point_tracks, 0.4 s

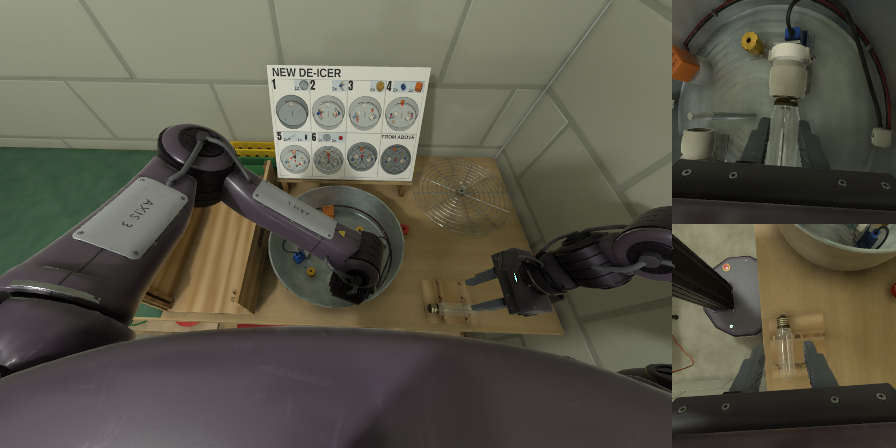R 297 149 529, -37 47 80, 3 -86 51, 43. L 35 113 682, 4 1 100, 64 77 -3, 30. Base. Camera 687, 0 -51 -86
0: (532.1, 276.6, 0.433)
1: (479.1, 308.6, 0.513)
2: (471.4, 278.9, 0.545)
10: (348.5, 272.9, 0.562)
11: (353.6, 271.6, 0.681)
12: (341.8, 257.2, 0.682)
base: (0.000, 0.000, 0.000)

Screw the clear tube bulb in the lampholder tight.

0: (532.5, 276.7, 0.433)
1: (479.4, 308.7, 0.513)
2: (471.7, 279.0, 0.545)
10: (349.0, 273.0, 0.562)
11: (355.8, 273.9, 0.681)
12: (340.4, 255.1, 0.683)
